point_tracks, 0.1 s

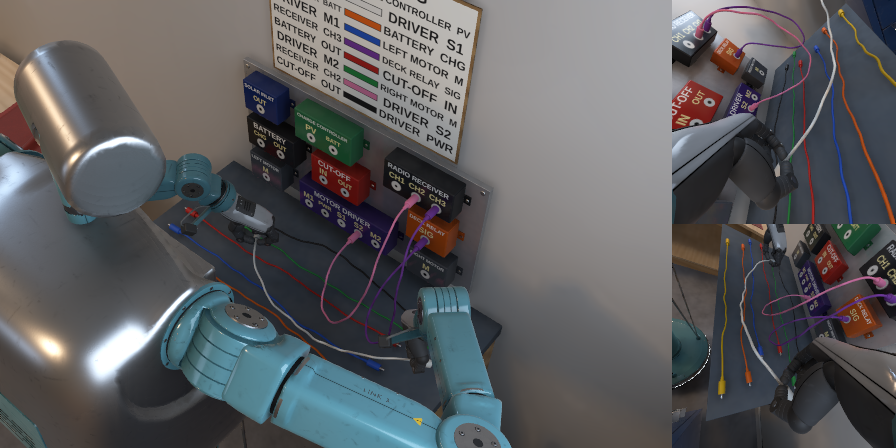R 131 234 1343, 1 85 53, -10 -53 84, 0, tips 18 36 106, 19 53 108, 7 44 66. L -160 39 1639, 1 54 84, -100 -7 6, 0, tips 18 -36 106, 19 -53 108, 6 -44 66. Base. Camera 1308, 0 -67 -74
0: (416.3, 306.0, 1.279)
1: (414.4, 366.7, 1.334)
2: (412.2, 358.6, 1.351)
3: (0.018, 0.036, 0.106)
4: (0.019, 0.053, 0.108)
5: (0.007, 0.044, 0.066)
10: (250.7, 209.4, 1.538)
11: (251.7, 241.6, 1.640)
12: (261.4, 242.3, 1.638)
13: (0.018, -0.036, 0.106)
14: (0.019, -0.053, 0.108)
15: (0.006, -0.044, 0.066)
base: (0.000, 0.000, 0.000)

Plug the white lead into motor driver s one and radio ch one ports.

0: (435.1, 277.4, 1.258)
1: (431.1, 333.1, 1.329)
2: (426.7, 324.4, 1.344)
3: (0.018, 0.040, 0.105)
4: (0.020, 0.050, 0.106)
5: (0.007, 0.044, 0.065)
10: (266.8, 211.4, 1.528)
11: (273.5, 243.3, 1.630)
12: (282.8, 245.0, 1.625)
13: (0.018, -0.040, 0.104)
14: (0.020, -0.050, 0.106)
15: (0.006, -0.045, 0.065)
